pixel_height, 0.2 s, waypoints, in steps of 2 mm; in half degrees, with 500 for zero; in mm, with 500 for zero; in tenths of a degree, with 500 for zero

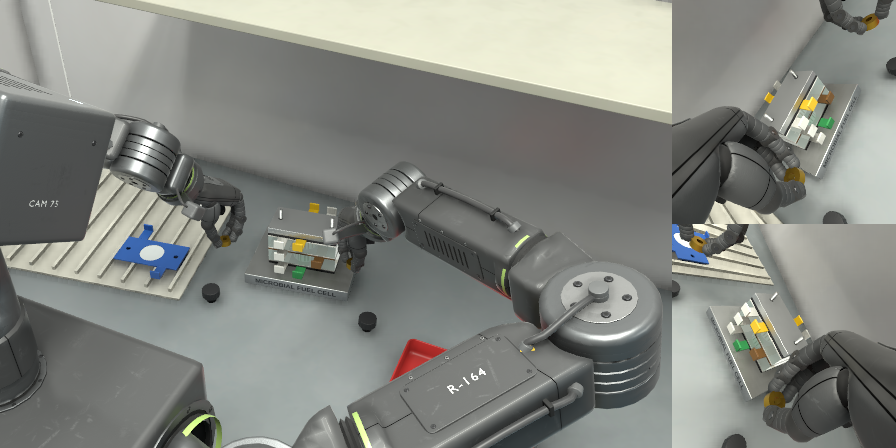R 49 643 733, 1 100 1, -30 -1 96, 10, tips 13 28 104, 20 50 105, 5 51 105, -8 35 47, -18 35 43. L -137 643 776, 1 100 0, -68 1 -73, 9, tips 13 -28 105, 20 -50 105, 5 -49 106, -8 -35 48, -18 -35 43. Base. Camera 1575, 2 62 78, 100 -4 0

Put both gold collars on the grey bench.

R357301445499500500490t501510497i499495498m500495498r500500500l500501499 L204272445499500501491t501486496i499506498m501506498r499499499l500500500 B500500500
